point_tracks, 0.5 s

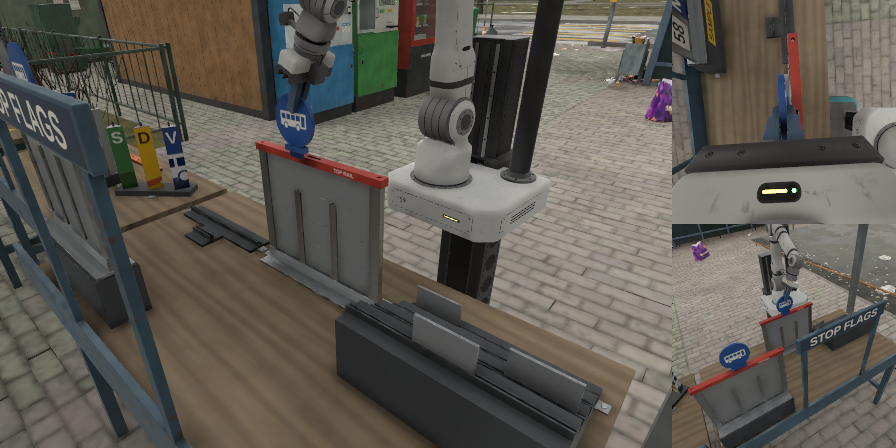R -86 -250 909, -29 67 69, 68 -36 64, 7. Base. Camera 1415, -3 -88 -48
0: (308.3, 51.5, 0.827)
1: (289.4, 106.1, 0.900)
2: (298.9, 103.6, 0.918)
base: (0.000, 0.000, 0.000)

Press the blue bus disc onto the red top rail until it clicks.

0: (319.2, 44.3, 0.809)
1: (300.5, 100.3, 0.885)
2: (307.6, 98.5, 0.898)
